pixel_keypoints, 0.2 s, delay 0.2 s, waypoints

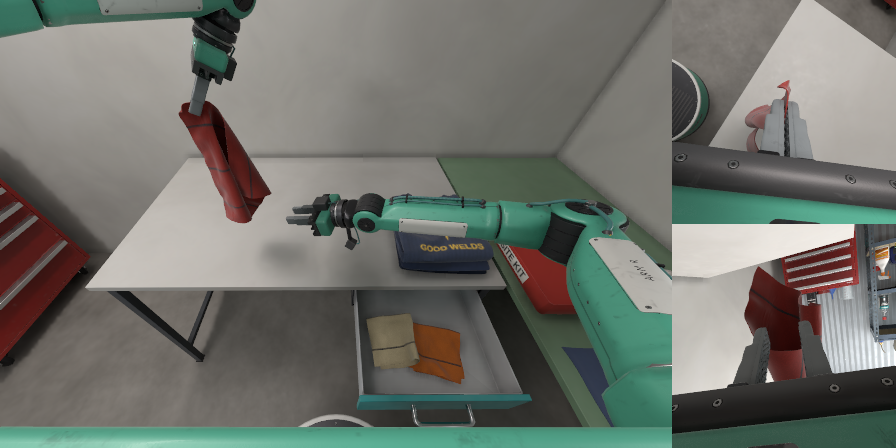R -110 -23 656, -91 1 42, -30 68 -67, 29. L -280 -234 492, -51 72 47, -39 -68 62, 2. Base. Head 0 45. Camera 1469, 0 -70 -71

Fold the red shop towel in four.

R498484501462477502454495502 L361222488354324487358331484 B500500500 E500500
